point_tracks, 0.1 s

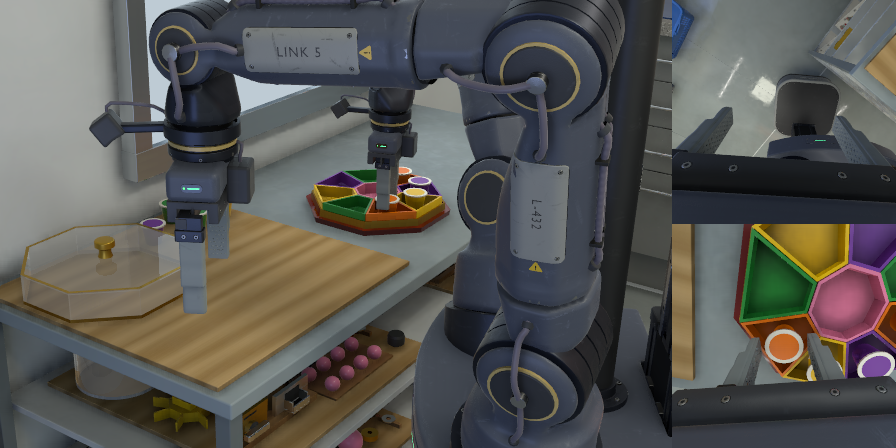R 86 -47 1786, -2 92 39, 26 -37 89, 50. L -123 46 1015, -1 92 39, 7 -39 92, 110. Base. Camera 705, 2 -92 -39
0: (388.7, 126.9, 1.740)
1: (381.4, 202.3, 1.755)
2: (390.7, 187.9, 1.817)
10: (202.2, 151.9, 0.968)
11: (218.4, 243.1, 1.075)
12: (193.1, 301.5, 0.955)
base: (0.000, 0.000, 0.000)

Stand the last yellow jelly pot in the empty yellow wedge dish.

0: (382.2, 117.4, 1.733)
1: (374.6, 193.3, 1.748)
2: (385.0, 179.0, 1.812)
10: (202.3, 152.0, 0.968)
11: (218.4, 243.0, 1.075)
12: (193.1, 301.5, 0.955)
